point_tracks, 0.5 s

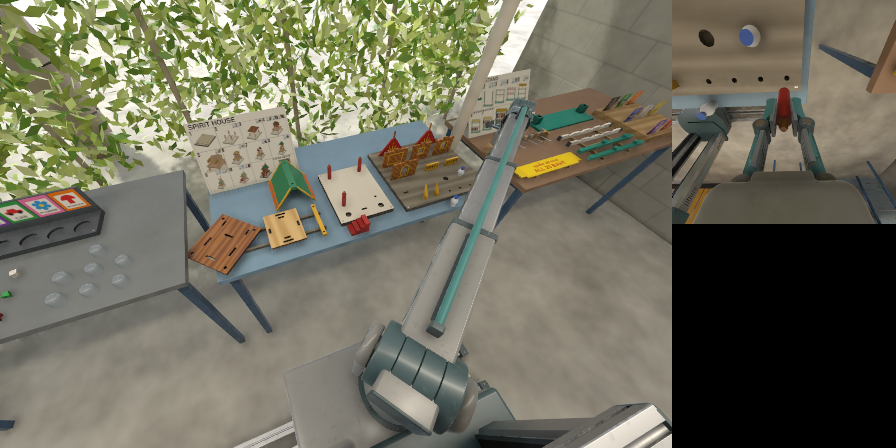R 661 -267 1111, 0 62 79, 94 -27 21, 16. Base. Camera 832, 0 -61 -79
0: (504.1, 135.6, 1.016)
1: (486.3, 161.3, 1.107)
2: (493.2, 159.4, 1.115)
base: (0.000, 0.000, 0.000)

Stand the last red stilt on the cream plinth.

0: (475.5, 132.5, 0.978)
1: (461.1, 159.0, 1.070)
2: (465.1, 157.9, 1.075)
